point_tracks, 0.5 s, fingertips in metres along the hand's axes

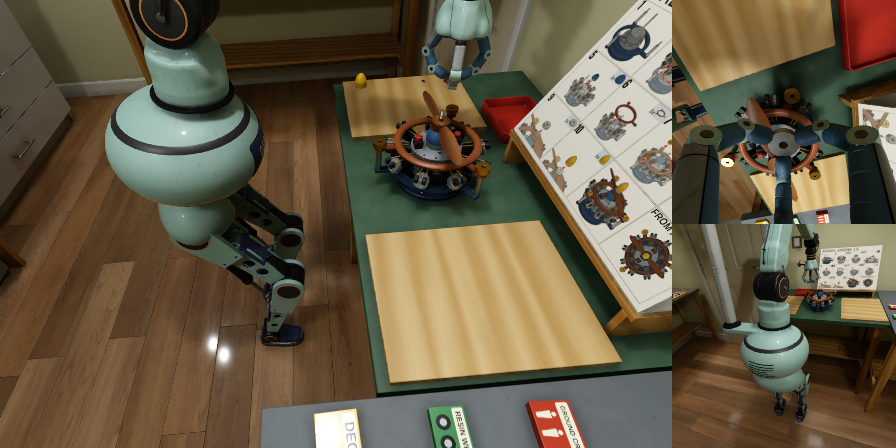R 221 -271 727, 5 67 74, 73 49 -48, 26, tips 0 -22 132, 18 11 131, -18 10 131. Base. Camera 1342, -4 -67 -74
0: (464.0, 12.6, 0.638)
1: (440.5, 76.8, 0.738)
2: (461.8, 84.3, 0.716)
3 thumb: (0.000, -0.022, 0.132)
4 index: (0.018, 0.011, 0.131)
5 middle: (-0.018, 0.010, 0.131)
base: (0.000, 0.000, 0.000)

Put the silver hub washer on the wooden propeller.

0: (455.4, 38.5, 0.598)
1: (435.0, 104.2, 0.694)
2: (450.1, 110.2, 0.679)
3 thumb: (0.000, -0.015, 0.128)
4 index: (0.010, 0.005, 0.127)
5 middle: (-0.008, 0.005, 0.126)
